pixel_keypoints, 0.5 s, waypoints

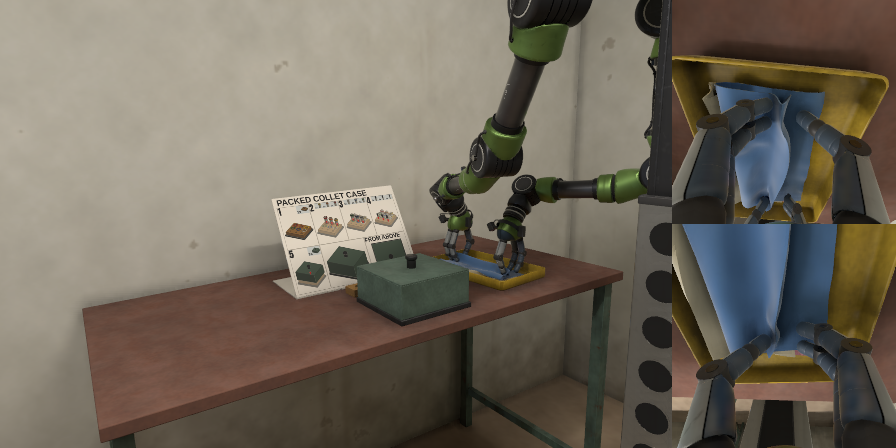R 511 130 1456, 2 98 19, 82 -12 55, 27, tips 0 -23 145, 12 22 147, -12 22 147. L 405 103 1615, 2 98 19, 84 -12 52, 26, tips 0 22 145, 12 -21 147, -12 -21 147. Base. Camera 474, -4 -98 -20

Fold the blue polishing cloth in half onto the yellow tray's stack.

R674506504665567500679562507t500490500i500510500m500510500 L624492503630543506616547501t500509500i500491500m500491500 B500500500
